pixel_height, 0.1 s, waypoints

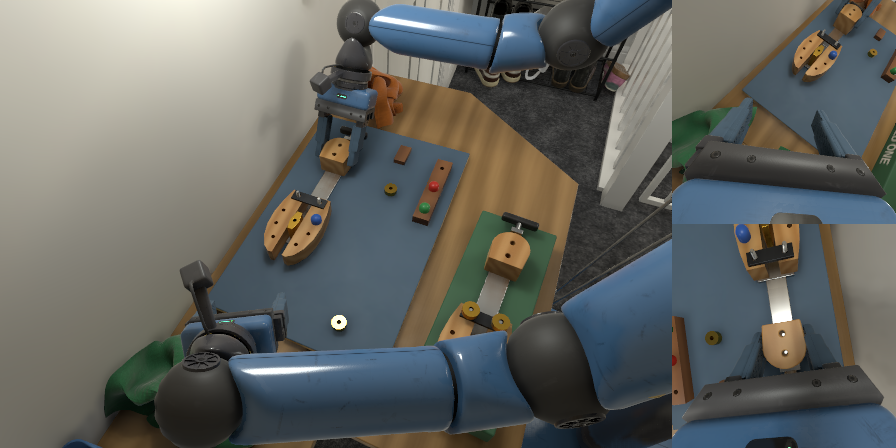R -37 625 597, -22 85 -47, -91 0 42, 53. L -154 562 263, -6 71 70, 100 0 9, 84. Base. Camera 672, -5 82 57, 100 6 0

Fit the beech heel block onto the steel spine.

R336153046499501499507 L245309110500501500500 B500501500
